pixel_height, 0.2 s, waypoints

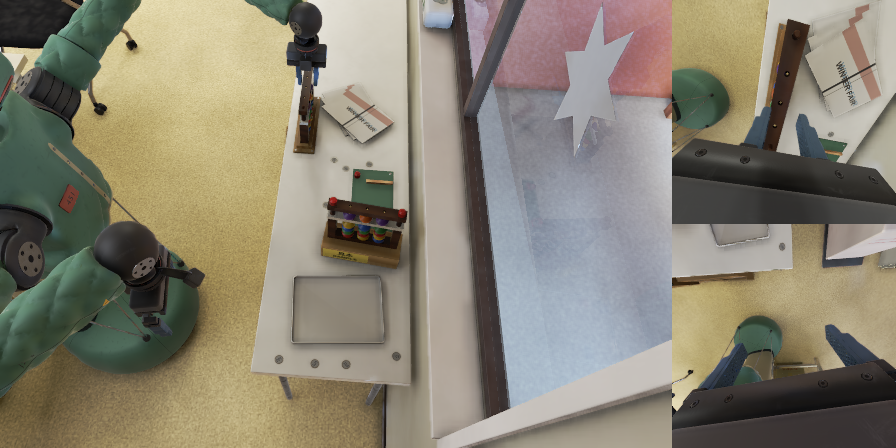R -293 836 307, 0 100 0, 10 0 -100, 110. L -59 1013 1072, 0 100 0, 100 0 -7, 36. Base. Camera 1221, 2 87 49, 100 -3 0

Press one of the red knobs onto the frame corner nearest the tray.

R167299385500500500500 L314087206500508500500 B500500500
